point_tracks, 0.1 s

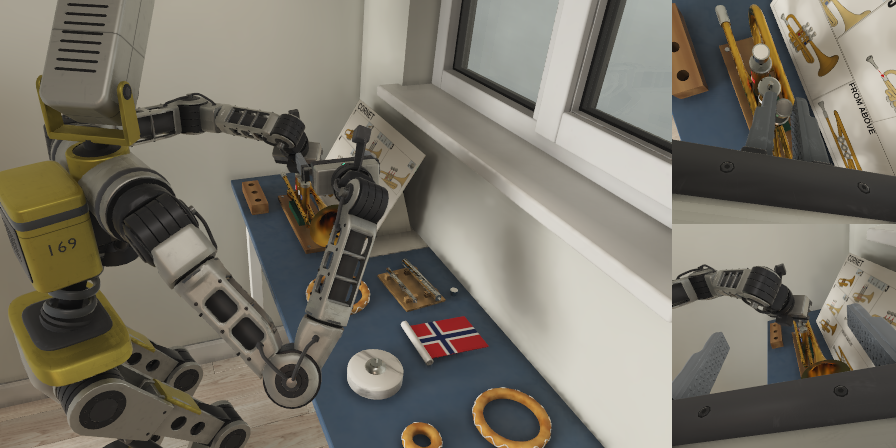R -10 -128 1013, -26 -44 86, 97 -13 22, 110. L -80 -140 1377, 12 32 94, 98 13 -17, 15. Base. Camera 763, 2 -86 -52
0: (347.7, 179.0, 0.910)
1: (296.3, 159.2, 0.999)
2: (362.6, 152.1, 1.028)
10: (294.9, 147.8, 1.265)
11: (310.5, 169.5, 1.374)
12: (297.3, 167.9, 1.380)
base: (0.000, 0.000, 0.000)

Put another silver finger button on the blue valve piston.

0: (347.7, 179.1, 0.910)
1: (296.3, 159.3, 0.999)
2: (362.6, 152.2, 1.028)
10: (294.9, 149.0, 1.265)
11: (307.6, 170.1, 1.377)
12: (300.1, 169.2, 1.380)
